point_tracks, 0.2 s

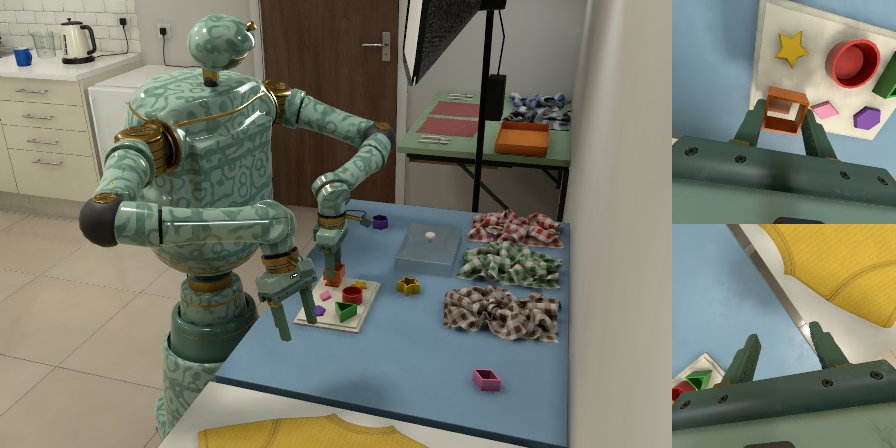R -72 195 1242, 22 94 26, -66 34 -67, 61. L -6 111 1631, 3 91 42, -29 41 -86, 43. Base. Camera 1638, -2 -90 -43
0: (282.3, 267.0, 1.210)
1: (311.8, 315.7, 1.269)
2: (282.4, 334.6, 1.215)
10: (331.1, 224.0, 1.581)
11: (328.8, 273.4, 1.604)
12: (336.3, 261.6, 1.658)
base: (0.000, 0.000, 0.000)

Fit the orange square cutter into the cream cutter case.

0: (282.4, 266.9, 1.210)
1: (311.9, 315.6, 1.269)
2: (282.4, 334.5, 1.215)
10: (330.7, 224.5, 1.584)
11: (328.6, 273.6, 1.608)
12: (335.8, 262.3, 1.660)
